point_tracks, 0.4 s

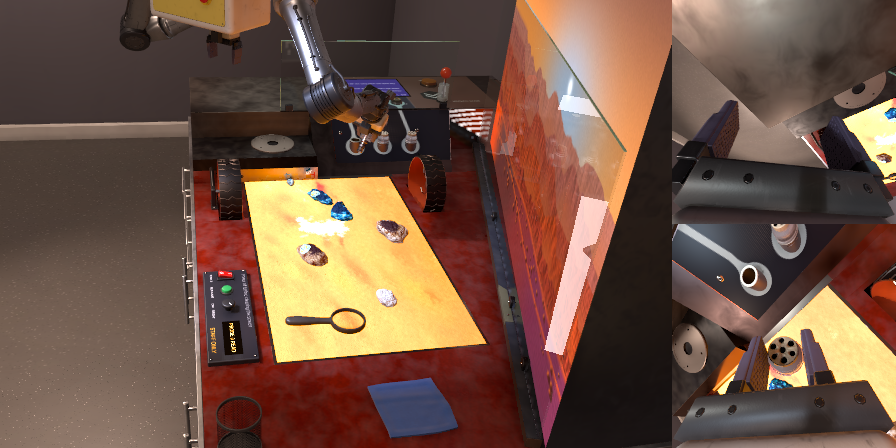R 102 -287 2105, -4 41 91, 88 44 -16, 38. L -376 -565 2270, -6 86 50, 84 32 -44, 94. Base. Camera 1757, 6 -86 -50
0: (371.0, 109.9, 1.995)
1: (359.2, 127.5, 2.109)
2: (375.7, 135.3, 2.100)
10: (222.8, 19.6, 2.209)
11: (236.8, 59.1, 2.245)
12: (210.8, 52.1, 2.295)
base: (0.000, 0.000, 0.000)

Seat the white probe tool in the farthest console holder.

0: (356.5, 109.8, 2.054)
1: (357.0, 118.3, 2.174)
2: (362.9, 119.7, 2.172)
10: (222.8, 19.5, 2.209)
11: (236.8, 59.0, 2.245)
12: (210.9, 52.1, 2.295)
